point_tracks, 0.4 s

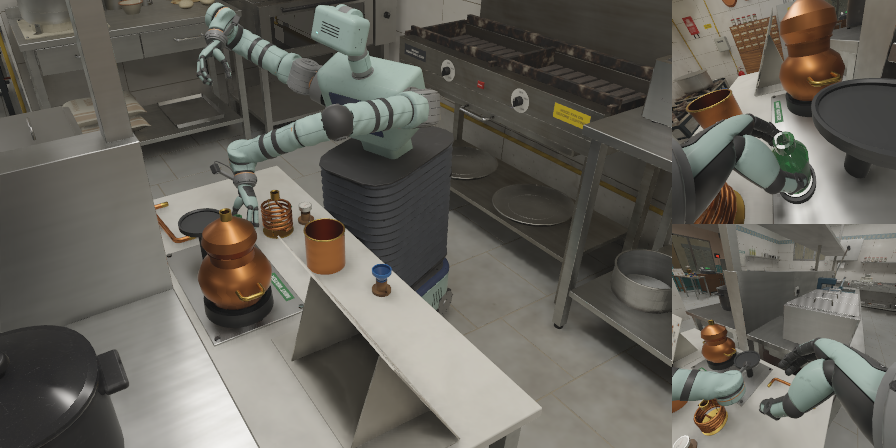R -330 -413 1675, 45 89 -4, -78 36 -51, 46, tips 13 10 105, 18 69 105, 3 68 105. L -259 10 1588, -35 92 16, -70 -37 61, 42, tips 13 -11 104, 17 -65 105, 4 -67 105. Base. Camera 927, -3 -84 -54
0: (199.6, 39.3, 1.680)
1: (228.4, 74.0, 1.692)
2: (207.7, 79.6, 1.658)
3: (0.013, 0.010, 0.105)
4: (0.018, 0.069, 0.105)
5: (0.003, 0.068, 0.105)
10: (253.1, 184.8, 1.569)
11: (231.4, 222.3, 1.607)
12: (245.4, 231.1, 1.569)
13: (0.013, -0.011, 0.104)
14: (0.017, -0.065, 0.105)
15: (0.004, -0.067, 0.105)
base: (0.000, 0.000, 0.000)

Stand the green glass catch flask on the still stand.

0: (199.7, 39.2, 1.680)
1: (228.4, 74.0, 1.692)
2: (207.7, 79.6, 1.658)
10: (253.5, 185.9, 1.569)
11: (233.3, 224.4, 1.603)
12: (244.0, 231.1, 1.574)
13: (0.014, -0.029, 0.101)
14: (0.017, -0.054, 0.103)
15: (0.004, -0.060, 0.103)
